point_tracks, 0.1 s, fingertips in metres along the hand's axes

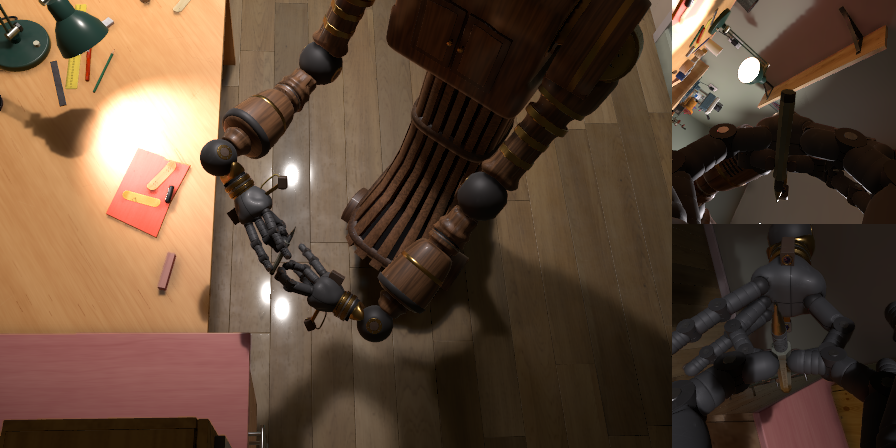R -106 51 1458, 58 81 11, -16 24 -96, 5, tips 0 -13 129, 23 77 145, 0 9 130, -23 78 145. L -118 89 1472, -85 -51 10, -24 22 -94, 18, tips 0 20 128, 23 -101 131, 0 -16 129, -23 -101 131. Camera 1579, 7 -42 -91
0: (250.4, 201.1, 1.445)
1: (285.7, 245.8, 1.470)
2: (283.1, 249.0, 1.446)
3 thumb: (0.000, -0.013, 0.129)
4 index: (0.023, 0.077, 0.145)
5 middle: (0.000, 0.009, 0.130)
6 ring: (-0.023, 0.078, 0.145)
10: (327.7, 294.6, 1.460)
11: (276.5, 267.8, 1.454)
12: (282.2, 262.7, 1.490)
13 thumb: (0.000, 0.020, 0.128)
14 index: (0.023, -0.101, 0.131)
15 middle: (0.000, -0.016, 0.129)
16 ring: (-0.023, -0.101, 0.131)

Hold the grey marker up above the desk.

0: (251.1, 201.0, 1.445)
1: (285.9, 246.1, 1.468)
2: (283.7, 248.8, 1.448)
3 thumb: (0.000, -0.006, 0.125)
5 middle: (0.000, -0.002, 0.123)
6 ring: (-0.023, 0.079, 0.145)
10: (323.9, 291.7, 1.461)
11: (272.2, 265.5, 1.454)
12: (278.5, 260.3, 1.493)
13 thumb: (0.000, 0.021, 0.129)
14 index: (0.023, -0.103, 0.129)
15 middle: (0.000, -0.019, 0.131)
16 ring: (-0.023, -0.103, 0.129)
